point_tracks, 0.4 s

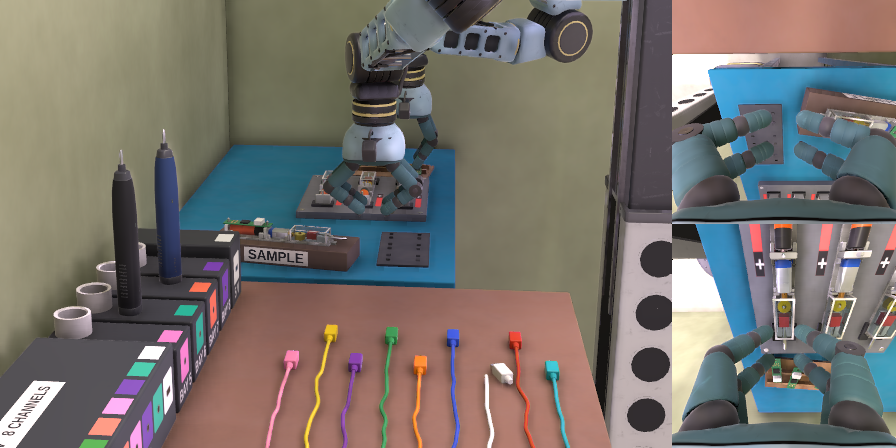R 121 -114 1922, 2 91 42, -99 -3 10, 21, tips 18 -19 131, 19 19 131, -19 19 131, -19 -19 131. L 52 -10 1544, 1 95 30, -99 -3 12, 20, tips 18 18 109, 19 -19 109, -19 -18 109, -19 18 109. Base. Camera 526, 0 -95 -30
0: (406.0, 89.7, 1.871)
1: (417.4, 156.8, 1.920)
2: (393.4, 156.3, 1.924)
3: (0.018, -0.019, 0.131)
4: (0.019, 0.019, 0.131)
5: (-0.019, 0.019, 0.131)
6: (-0.019, -0.019, 0.131)
10: (373.1, 130.6, 1.508)
11: (358.0, 215.3, 1.546)
12: (387.3, 216.2, 1.541)
13: (0.018, 0.018, 0.109)
14: (0.019, -0.019, 0.109)
15: (-0.019, -0.018, 0.109)
16: (-0.019, 0.018, 0.109)
base: (0.000, 0.000, 0.000)

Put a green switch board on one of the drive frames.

0: (406.1, 81.4, 1.867)
1: (417.5, 148.9, 1.915)
2: (393.3, 148.4, 1.919)
10: (373.1, 130.8, 1.508)
11: (358.1, 215.6, 1.546)
12: (387.2, 216.4, 1.542)
13: (0.019, 0.019, 0.109)
14: (0.019, -0.018, 0.109)
15: (-0.019, -0.017, 0.109)
